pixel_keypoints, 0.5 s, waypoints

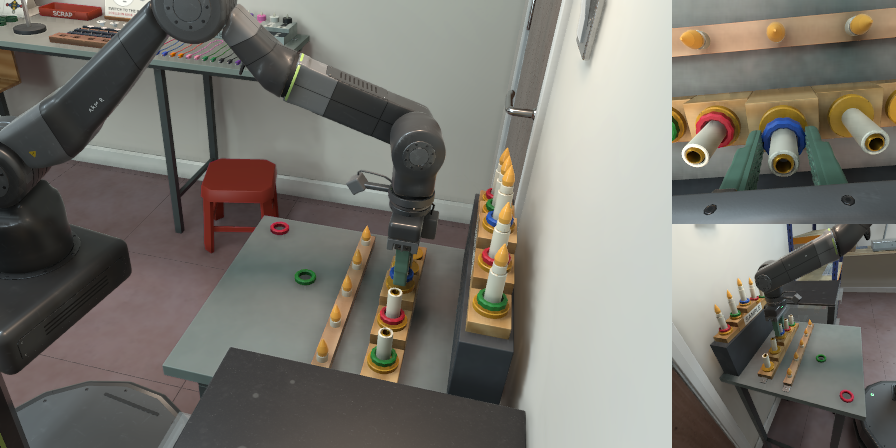R 109 75 975, -3 84 54, 24 -52 82, 37. Base. Camera 680, 4 -84 -54

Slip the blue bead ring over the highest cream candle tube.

R571482507561593501567555511 B500500500
